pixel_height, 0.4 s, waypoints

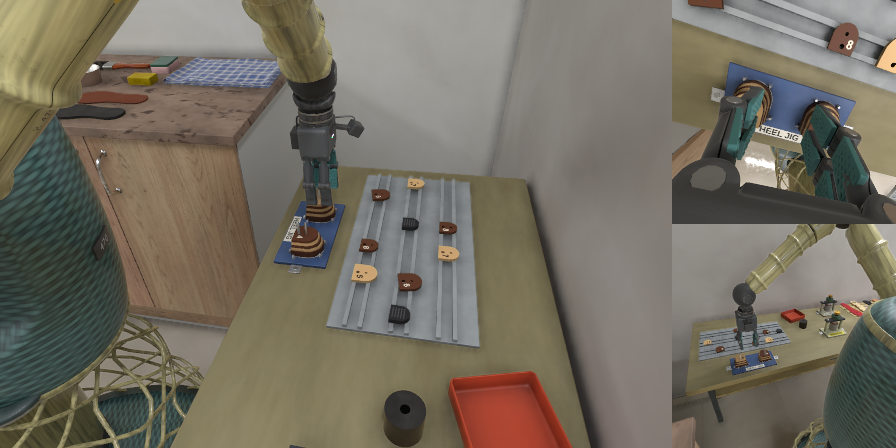R -46 488 753, 2 100 -1, -19 0 -98, 53. Base. Camera 591, -2 61 79, 100 4 0

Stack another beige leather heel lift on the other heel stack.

R356248061500501501500 B500500500
